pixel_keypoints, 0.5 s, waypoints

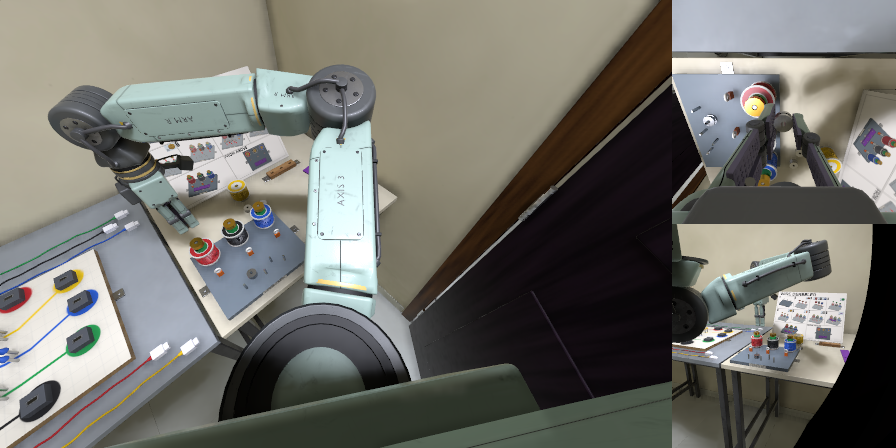R -356 -10 536, -1 59 81, -68 -60 43, 21. Base. Head -10 54. Camera 1337, 0 -59 -81

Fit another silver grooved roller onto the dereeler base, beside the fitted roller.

R382464485408523489400509484
